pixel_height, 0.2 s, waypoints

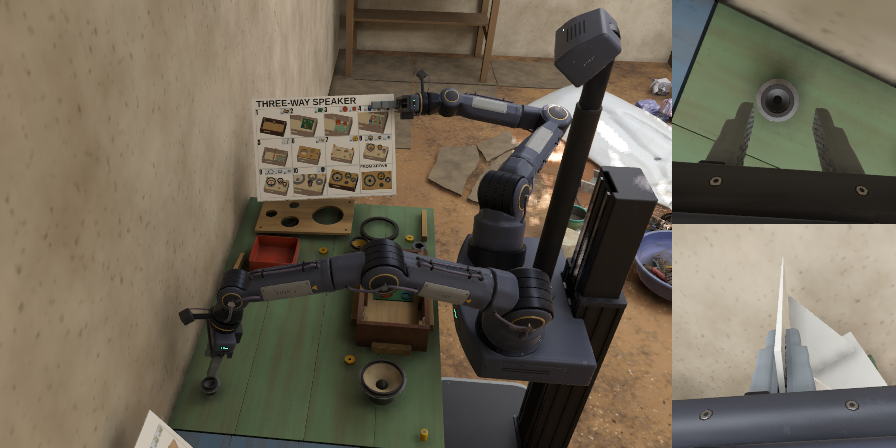R 121 842 1656, -100 0 -8, -7 50 86, 3. L -280 1111 913, -32 94 -8, -24 0 97, 48. Base. Camera 1209, 0 61 79, 100 -1 0

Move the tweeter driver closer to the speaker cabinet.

R374104368499500502497 L207361099500502501500 B500500500
